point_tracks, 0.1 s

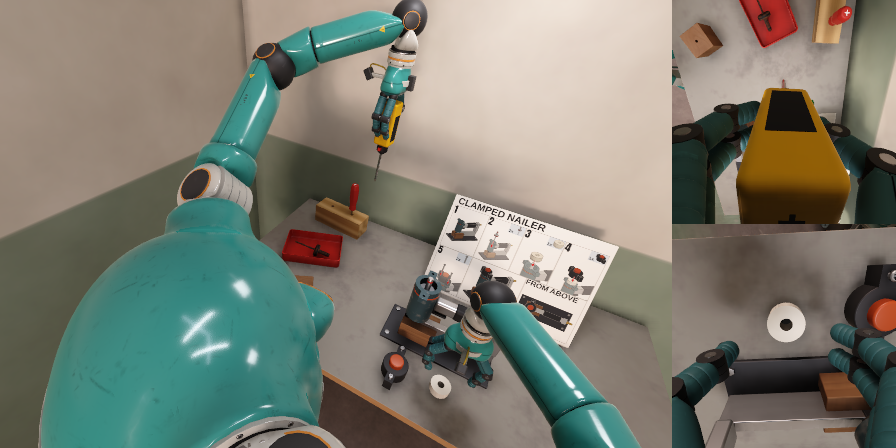R 252 321 703, -10 79 60, -88 -35 33, 75, tips 0 -47 145, 12 46 146, -12 46 147. L 127 -236 801, -10 79 61, 55 -47 69, 36, tips 0 28 145, 12 -25 146, -12 -25 146. Base. Camera 754, 8 -79 -61
0: (469.3, 337.9, 0.631)
1: (472.3, 380.9, 0.687)
2: (429.1, 359.0, 0.718)
3: (0.000, -0.047, 0.145)
4: (0.012, 0.046, 0.146)
5: (-0.012, 0.046, 0.147)
10: (396.3, 77.2, 0.728)
11: (390.9, 125.5, 0.820)
12: (380.9, 131.4, 0.782)
13: (0.000, 0.028, 0.145)
14: (0.012, -0.025, 0.146)
15: (-0.012, -0.025, 0.146)
base: (0.000, 0.000, 0.000)

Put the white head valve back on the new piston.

0: (465.3, 344.1, 0.644)
1: (468.8, 385.6, 0.701)
2: (426.3, 363.8, 0.732)
10: (396.3, 76.6, 0.726)
11: (389.6, 125.8, 0.814)
12: (382.3, 130.1, 0.786)
13: (0.000, 0.005, 0.138)
14: (0.012, -0.004, 0.138)
15: (-0.012, -0.007, 0.141)
